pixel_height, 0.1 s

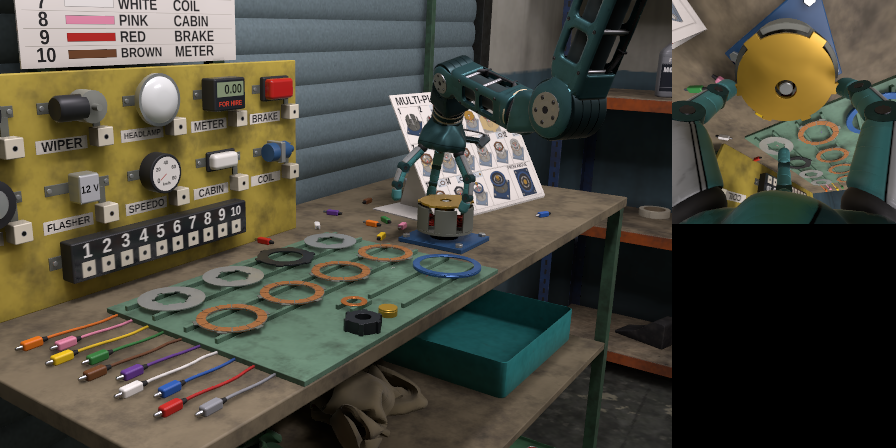R 188 321 1397, -16 99 -4, -14 -7 -99, 125, tips 0 -67 153, 62 36 152, -64 37 152. Base. Camera 414, 0 26 97, 100 -1 0

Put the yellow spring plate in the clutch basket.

R430198089500500500485t500509501i490495501m500500501
